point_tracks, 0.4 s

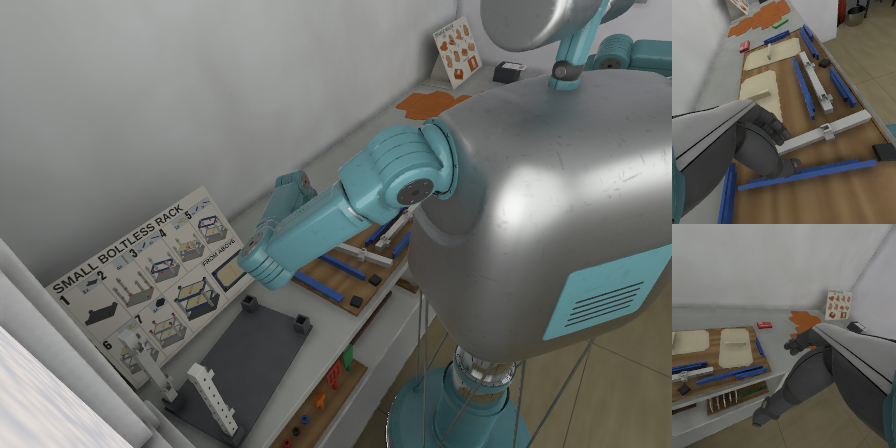R 524 -304 1039, -34 73 59, -13 -66 74, 96, tips 15 -12 123, 21 106 124, 4 106 125. L -6 29 1094, 25 88 39, -34 46 -82, 34, tips 15 -23 124, 21 -71 126, 4 -72 125. Base. Camera 835, -6 -76 -65
0: (557.7, 68.6, 0.969)
1: (538.8, 121.2, 0.996)
2: (517.2, 102.5, 1.082)
3: (0.015, -0.012, 0.123)
4: (0.021, 0.106, 0.124)
5: (0.004, 0.106, 0.125)
10: (321.8, 194.8, 1.047)
11: (329.6, 237.7, 1.072)
12: (336.2, 228.5, 1.116)
13: (0.015, -0.023, 0.124)
14: (0.021, -0.071, 0.126)
15: (0.004, -0.072, 0.125)
base: (0.000, 0.000, 0.000)

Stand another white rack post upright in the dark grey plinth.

0: (557.7, 68.6, 0.968)
1: (538.8, 121.2, 0.996)
2: (517.2, 102.5, 1.082)
10: (329.1, 198.8, 1.060)
11: (334.3, 238.7, 1.107)
12: (342.6, 227.8, 1.144)
13: (0.016, -0.023, 0.124)
14: (0.021, -0.071, 0.125)
